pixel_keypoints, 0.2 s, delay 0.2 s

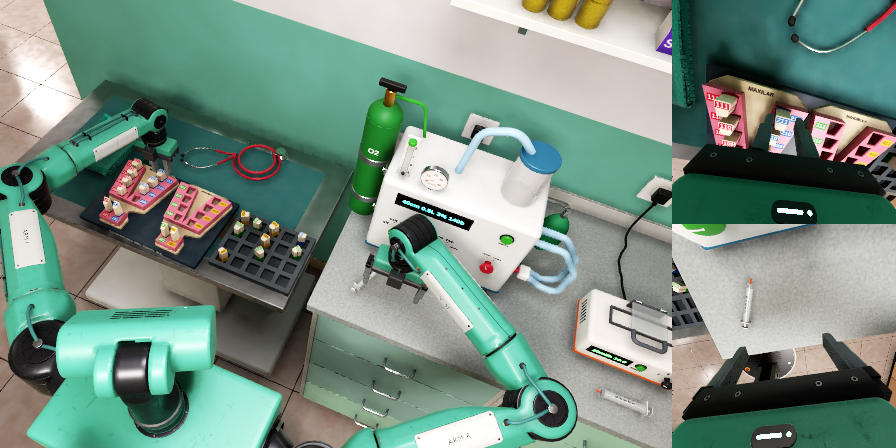R 126 145 1138, -11 58 81, 93 36 -13, 110. L -514 -162 1484, -11 59 80, 95 30 -9, 31. Camera 1248, 11 -58 -81

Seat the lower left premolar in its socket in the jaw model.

R566553500528578500581610500 L335380486350425489332422485
